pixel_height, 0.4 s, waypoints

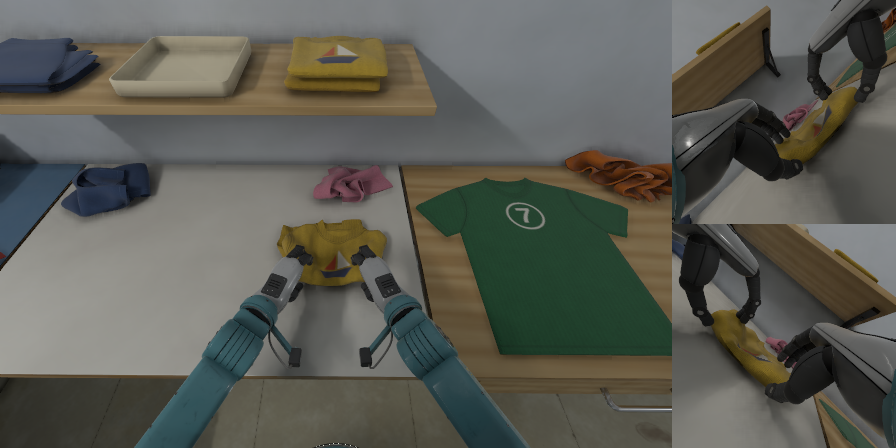R 54 566 342, -20 79 58, -27 -61 74, 39, tips 15 20 124, 21 74 126, 4 74 125. L -71 566 342, 21 79 58, -27 62 -74, 39, tips 15 -20 124, 21 -74 125, 4 -74 125. Base. Head 0 50. Camera 604, 0 76 65, 100 0 0

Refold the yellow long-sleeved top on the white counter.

R361273041500499501499t500501500i500500500m500500500 L301273042500499499501t500500500i500501500m500499501 B501500500 E500499
